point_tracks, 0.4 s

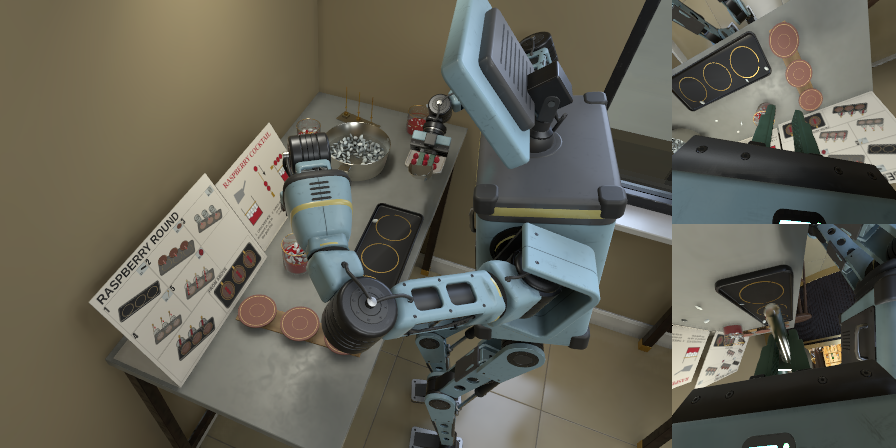R 251 -145 1465, -28 95 -14, 94 25 -22, 15. L -50 14 1050, -1 68 74, -86 37 -35, 25. Base. Camera 1970, 1 -68 -74
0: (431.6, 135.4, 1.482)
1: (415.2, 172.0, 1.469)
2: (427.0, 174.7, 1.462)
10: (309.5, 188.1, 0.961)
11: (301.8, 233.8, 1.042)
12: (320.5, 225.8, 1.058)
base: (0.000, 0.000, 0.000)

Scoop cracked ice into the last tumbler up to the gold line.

0: (431.6, 135.5, 1.482)
1: (417.7, 172.7, 1.467)
2: (424.5, 174.2, 1.462)
10: (309.6, 188.6, 0.961)
11: (301.7, 234.2, 1.041)
12: (320.5, 226.2, 1.057)
base: (-0.012, -0.018, -0.156)
